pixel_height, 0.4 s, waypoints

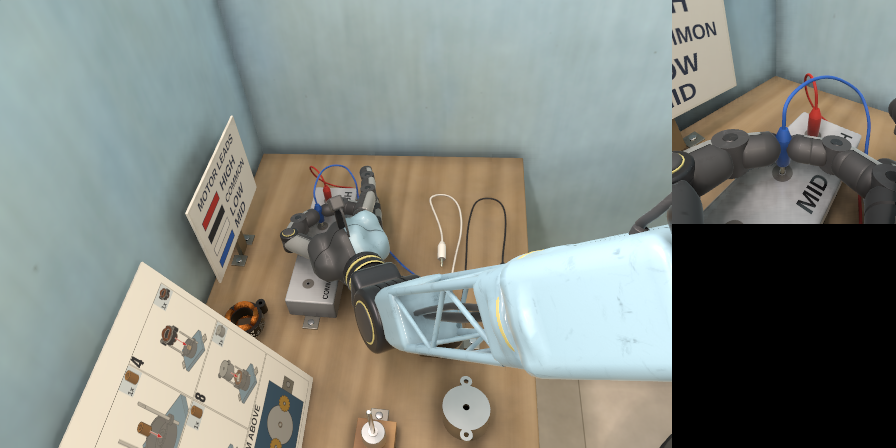R -116 656 625, -40 24 89, 91 3 40, 4, tips 0 -15 157, 30 95 177, 0 12 159, -30 97 176. Camera 725, -10 74 67, 99 13 0

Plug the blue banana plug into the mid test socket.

R318211068500500500496t500518489i500500500m500471480r500500500
